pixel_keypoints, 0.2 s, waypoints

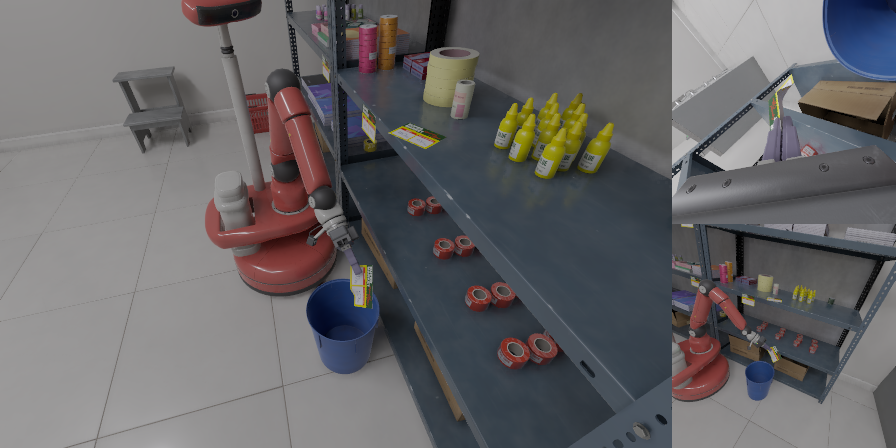R 58 125 883, 43 88 -19, 12 15 98, 0. Camera 1172, -4 -75 -66

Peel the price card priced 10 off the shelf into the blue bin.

R501526529516584555516583545
